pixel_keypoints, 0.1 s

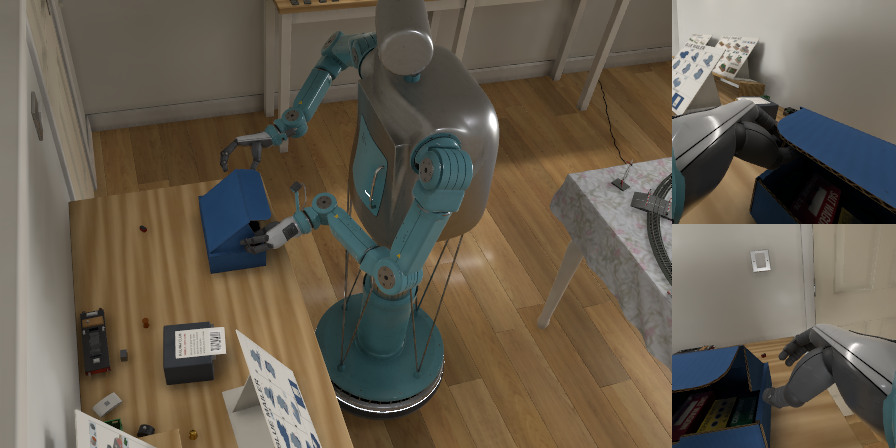R -282 -152 1997, -34 93 -13, -93 -35 -8, 50, tips 15 14 124, 21 79 125, 4 79 126. L -231 46 1835, -89 23 40, 24 -52 82, 0, tips 19 -39 124, 22 -57 127, 4 -51 125. Base. Camera 1453, 7 -70 -71

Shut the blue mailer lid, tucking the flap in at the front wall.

R410347486408412493387403491t500501500i500500500m500500500 L451511500414521502409530499t499492497i499513496m500500500 B500500500
